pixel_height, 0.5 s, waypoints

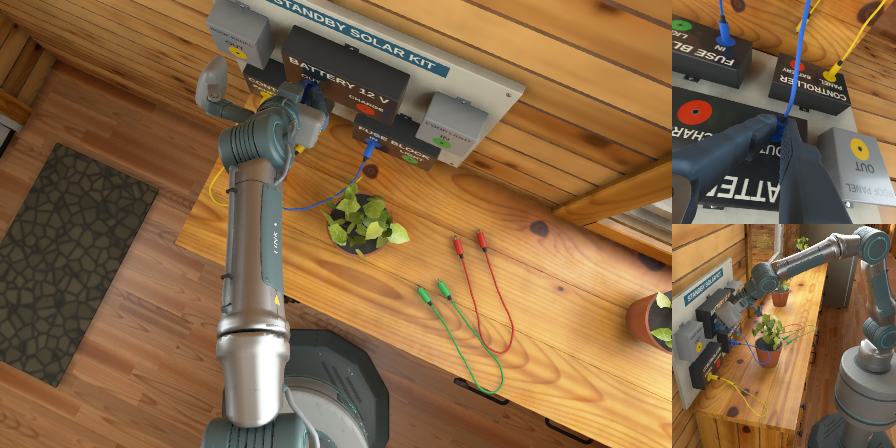R -58 868 350, 18 77 62, -93 -7 36, 11. Base. Camera 1154, 0 99 14, 100 0 0

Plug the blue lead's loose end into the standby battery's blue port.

R301092287500500500513 B500500500
